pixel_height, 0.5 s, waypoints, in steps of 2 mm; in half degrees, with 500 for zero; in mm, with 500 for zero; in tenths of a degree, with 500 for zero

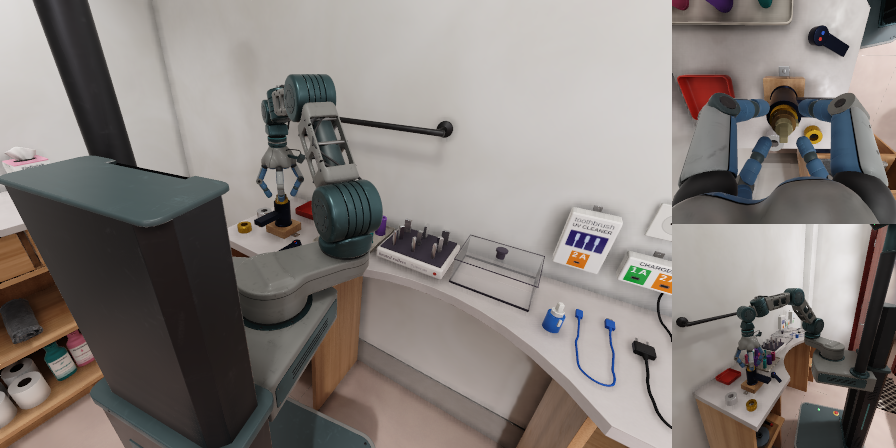R -181 401 978, 0 100 0, -99 0 -17, 59, tips 0 -39 157, 39 0 157, 0 39 157, -39 0 157. Base. Camera 1351, 1 47 88, 100 -1 0

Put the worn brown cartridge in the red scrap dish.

R280193471500500500491t500505500i495500500m500495500r504500500 B500500500
